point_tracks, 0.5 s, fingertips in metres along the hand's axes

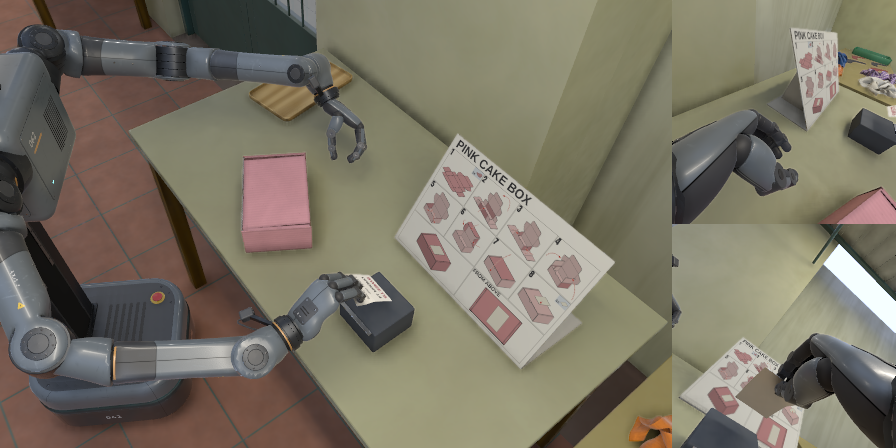R 24 124 1079, 68 -5 73, 43 -78 -45, 0, tips 17 42 123, 24 55 124, 6 54 125, -13 51 120. L 17 -168 1400, -16 98 10, -98 -15 -10, 26, tips 17 -26 124, 25 -68 124, 6 -68 124, -14 -68 121. Base. Camera 1107, 0 -63 -77
0: (302.1, 298.3, 0.991)
1: (345.5, 292.7, 1.084)
2: (350.2, 284.9, 1.075)
3 thumb: (0.017, 0.042, 0.123)
4 index: (0.024, 0.055, 0.124)
5 middle: (0.006, 0.054, 0.125)
6 ring: (-0.013, 0.051, 0.120)
10: (350.1, 105.3, 1.388)
11: (332.9, 152.9, 1.398)
12: (351.2, 155.9, 1.402)
13 thumb: (0.017, -0.026, 0.124)
14 index: (0.025, -0.068, 0.124)
15 middle: (0.006, -0.068, 0.124)
16 ring: (-0.014, -0.068, 0.121)
base: (0.000, 0.000, 0.000)

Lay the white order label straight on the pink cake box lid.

0: (288.5, 266.1, 0.993)
1: (335.9, 265.9, 1.081)
2: (340.7, 258.3, 1.071)
3 thumb: (0.018, 0.050, 0.120)
4 index: (0.024, 0.050, 0.122)
5 middle: (0.006, 0.051, 0.123)
10: (350.7, 100.7, 1.369)
11: (331.8, 148.3, 1.392)
12: (350.2, 152.0, 1.391)
16 ring: (-0.014, -0.068, 0.120)
